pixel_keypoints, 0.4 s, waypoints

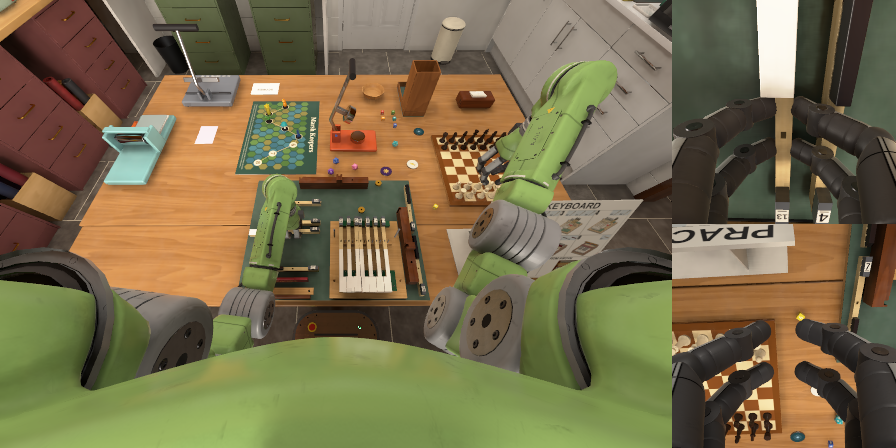R 440 -136 635, 0 45 89, -100 -1 0, 17, tips 18 -17 146, 18 17 147, -18 16 147, -18 -16 147. L -152 23 829, 0 45 89, 0 -89 45, 7, tips 18 11 146, 18 -12 146, -18 -11 146, -18 11 146. Base. Head 0 63. Camera 1569, 0 -45 -89

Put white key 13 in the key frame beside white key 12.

R684378500661427500645427500t500500500i500500500m500500500r500500500 L449473440456497445456503451t500483492i500523488m500525487r500476487 B500500500 E500499
